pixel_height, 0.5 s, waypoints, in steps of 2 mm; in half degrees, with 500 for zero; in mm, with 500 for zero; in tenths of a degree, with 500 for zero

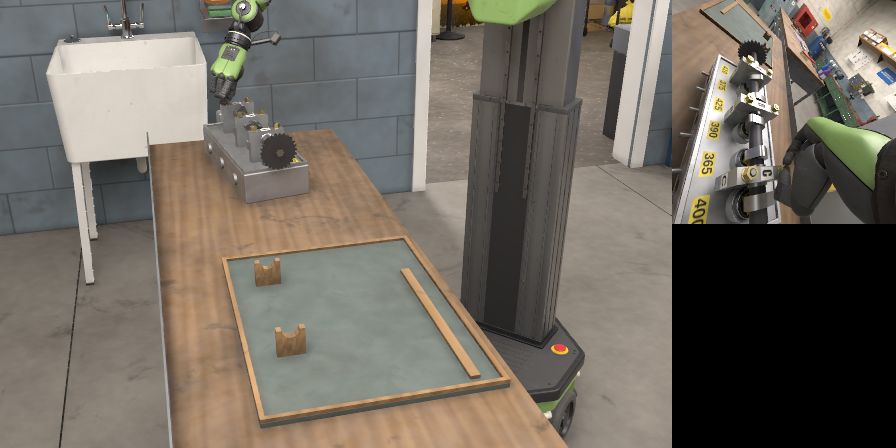R -275 559 1866, -23 97 7, -24 1 -97, 1, tips 17 35 106, 18 59 109, 6 44 68, -10 41 59. Base. Camera 1562, -1 43 90, 100 1 0

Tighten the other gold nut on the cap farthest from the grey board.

R224102501495519487499t503517491i505482487m500501496r500502496 B500500499
